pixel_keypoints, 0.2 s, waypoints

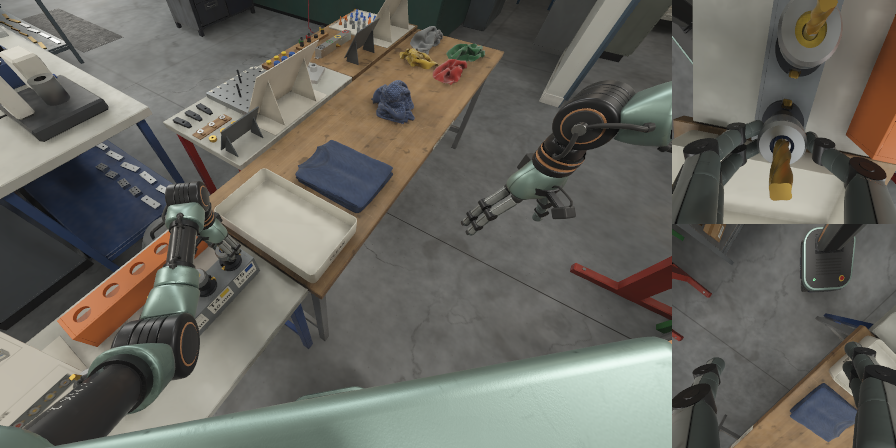R 337 -8 560, 0 57 82, -99 13 -9, 126, tips 0 -75 146, 12 74 147, -12 74 147. L -326 77 812, 1 58 82, -90 -35 25, 41, tips 0 28 145, 12 -29 146, -12 -29 146. Base. Camera 875, 0 -57 -82

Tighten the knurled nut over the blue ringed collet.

R702429500700486500632500500i500500500m500500500 L372502501384530504391546497t500480493i500517495m500516496 B500500500
